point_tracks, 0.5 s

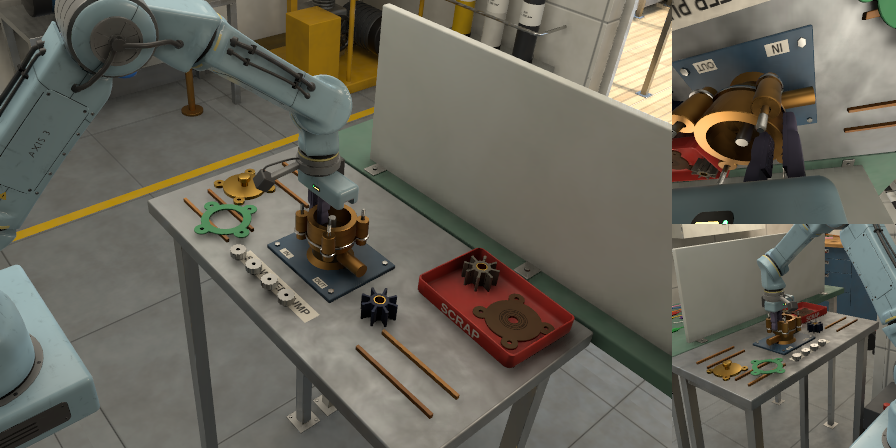R -32 -20 1095, -4 80 60, -63 -49 60, 10. Base. Camera 717, 4 -80 -60
0: (317.5, 147.6, 1.022)
1: (321.4, 215.1, 1.086)
2: (310.2, 206.4, 1.104)
base: (0.000, 0.000, 0.000)

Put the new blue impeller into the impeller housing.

0: (316.9, 147.7, 1.022)
1: (323.7, 217.5, 1.081)
2: (306.9, 204.4, 1.108)
